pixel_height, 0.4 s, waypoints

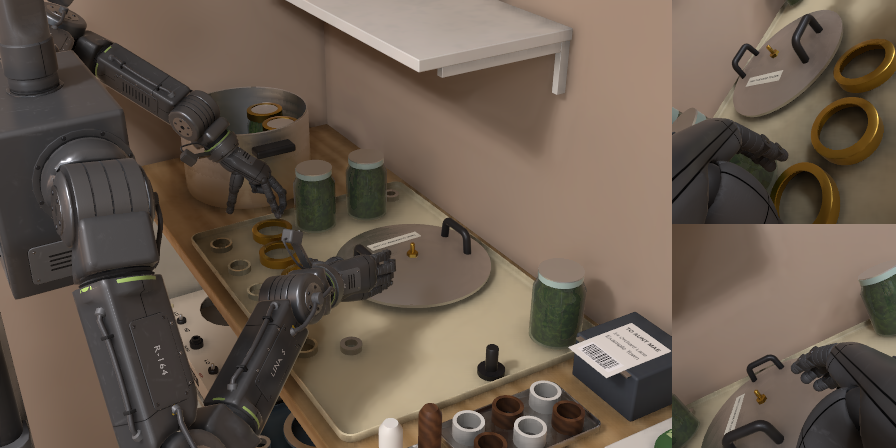R -3 709 1167, -12 34 93, 99 1 12, 81, tips 13 -20 98, 17 98 99, 3 99 100, -11 99 97, -24 96 79. L -172 769 1447, 1 100 0, -99 1 16, 79, tips 12 7 104, 20 -85 106, 5 -85 106, -9 -34 55, -18 -33 50. Base. Camera 832, -2 49 87, 100 3 0

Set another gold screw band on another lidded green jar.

R348258124500500500499t500500500i500500500m500500500r500500500l500500500 L270206063501500501502t500503499i500496499m501496500r500500500l500500500 B500500500
